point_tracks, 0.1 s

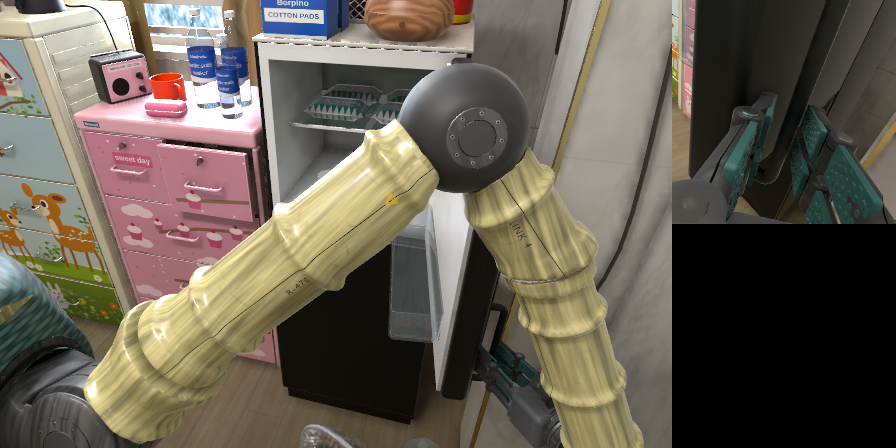R 262 228 737, -34 -38 86, 94 -20 29, 25. Camera 1557, 0 -83 -55
0: (545.2, 412.7, 0.634)
1: (480.1, 362.6, 0.731)
2: (502.3, 355.0, 0.744)

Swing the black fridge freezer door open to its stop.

0: (549.9, 419.3, 0.625)
1: (483.3, 367.7, 0.721)
2: (505.8, 359.9, 0.734)
